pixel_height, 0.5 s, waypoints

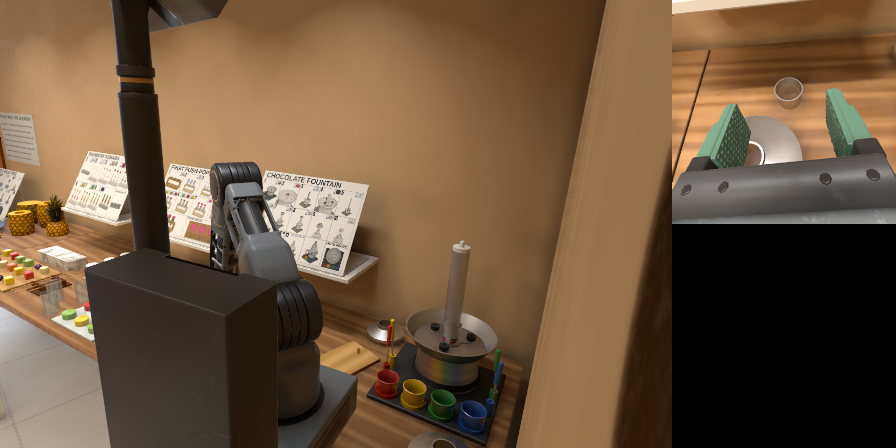R -196 550 1138, 45 37 81, 88 -8 -46, 72. Base. Camera 727, 1 28 96, 100 -4 0

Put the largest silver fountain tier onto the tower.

R244309094507478507500 B500500500
